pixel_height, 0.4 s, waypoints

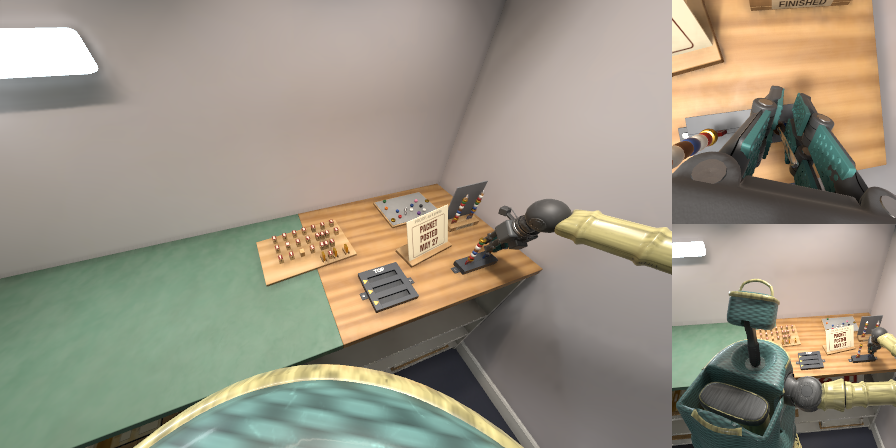R 545 587 527, 2 92 40, 100 1 -6, 13. Base. Camera 668, 0 68 73, 100 0 0

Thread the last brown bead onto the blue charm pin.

R491243081500501500511 B500500500
